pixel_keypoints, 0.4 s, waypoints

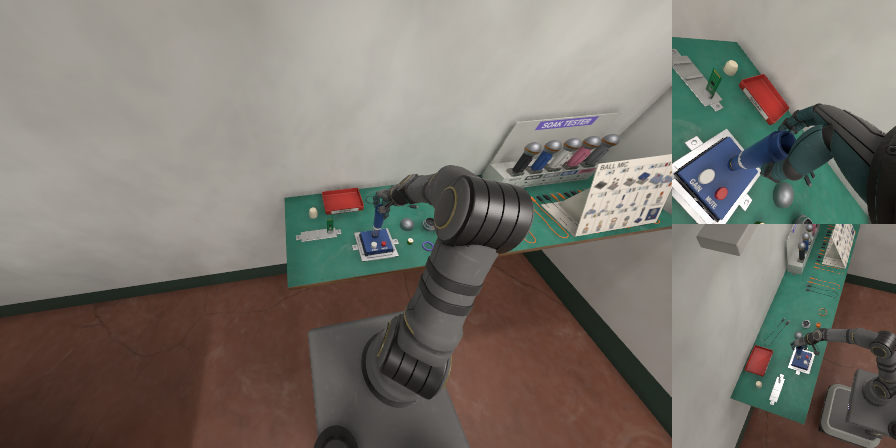R 160 -48 796, 1 63 78, -32 -73 60, 49, tips 12 9 104, 20 70 105, 5 70 105. Base. Camera 1557, 0 -63 -78

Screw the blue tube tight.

R549440499551482518536475482t500500500i500500500m500500500 B500500500
